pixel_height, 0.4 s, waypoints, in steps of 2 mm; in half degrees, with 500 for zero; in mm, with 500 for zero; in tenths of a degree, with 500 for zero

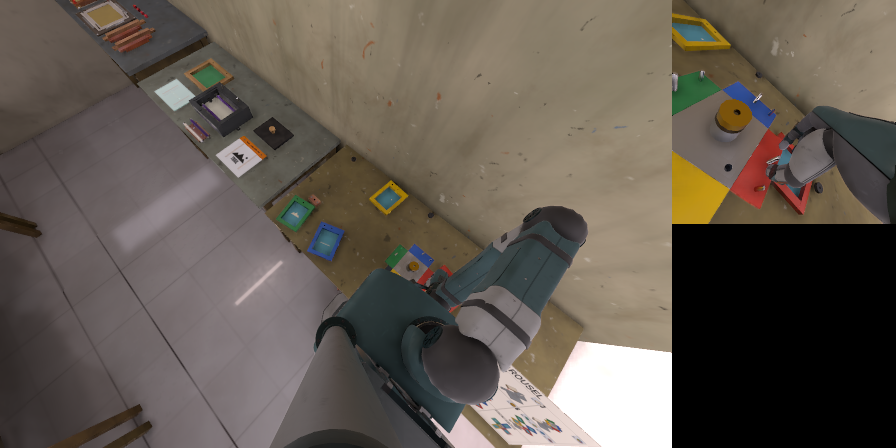R 389 950 118, 0 100 0, 71 0 70, 17, tips 15 25 124, 15 69 126, 7 44 74. Base. Camera 1892, 0 93 36, 100 0 0

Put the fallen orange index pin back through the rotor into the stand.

R413257515480461518499t500500500i500500500m500500500 B500500500
